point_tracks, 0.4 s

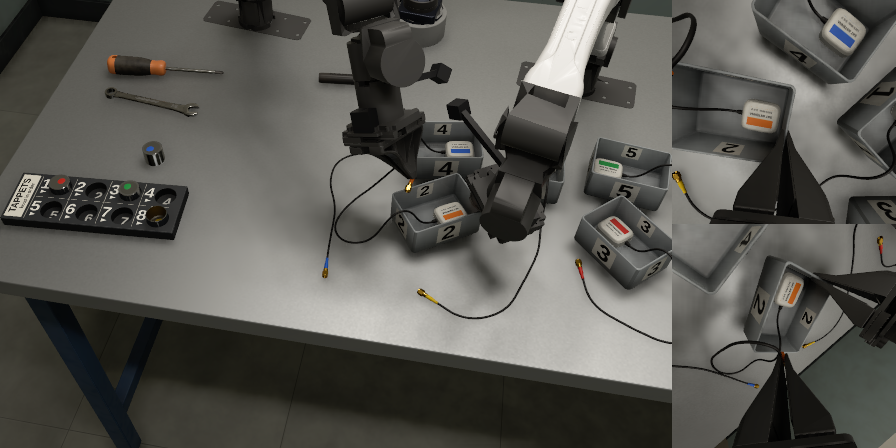R 104 -74 1025, 19 91 36, 79 7 -61, 3. L 200 -37 1057, -9 42 90, 93 -29 23, 2. Camera 851, -1 -63 -78
0: (395.7, 85.0, 0.982)
1: (402.9, 169.2, 1.032)
2: (417.0, 169.7, 1.018)
10: (499.0, 155.2, 0.949)
11: (481.1, 194.9, 1.060)
12: (467.4, 199.3, 1.055)

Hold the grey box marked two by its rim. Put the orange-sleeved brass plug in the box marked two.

0: (407.3, 128.8, 1.001)
1: (420.4, 208.7, 1.050)
2: (433.7, 207.4, 1.041)
10: (499.0, 155.2, 0.949)
11: (480.4, 195.1, 1.059)
12: (468.1, 199.1, 1.055)
